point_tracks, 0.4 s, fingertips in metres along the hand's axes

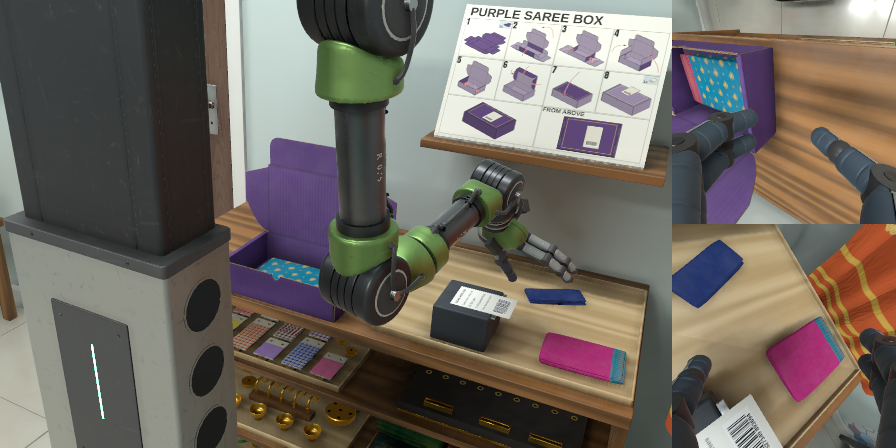R 389 96 1227, 66 69 29, 50 -12 -86, 125, tips 0 -72 146, 12 70 147, -12 71 147. L -317 -18 1438, 49 82 28, -74 23 63, 45, tips 0 32 146, 12 -30 147, -12 -31 147. Base. Camera 715, 3 -91 -41
0: (500.5, 230.0, 1.192)
1: (509.3, 274.5, 1.289)
2: (567.8, 270.7, 1.165)
3 thumb: (0.000, -0.072, 0.146)
4 index: (0.012, 0.070, 0.147)
5 middle: (-0.012, 0.071, 0.147)
10: (164.0, 170.2, 1.404)
11: (185.7, 218.7, 1.458)
12: (203.1, 211.7, 1.417)
13 thumb: (0.000, 0.032, 0.146)
14 index: (0.012, -0.030, 0.147)
15 middle: (-0.012, -0.031, 0.147)
base: (0.000, 0.000, 0.000)

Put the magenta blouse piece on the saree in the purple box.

0: (549.6, 250.0, 1.174)
1: (555.1, 293.5, 1.272)
2: (576.4, 323.9, 1.132)
10: (164.0, 170.2, 1.404)
11: (185.8, 218.7, 1.458)
12: (203.1, 211.7, 1.417)
14 index: (0.012, -0.031, 0.147)
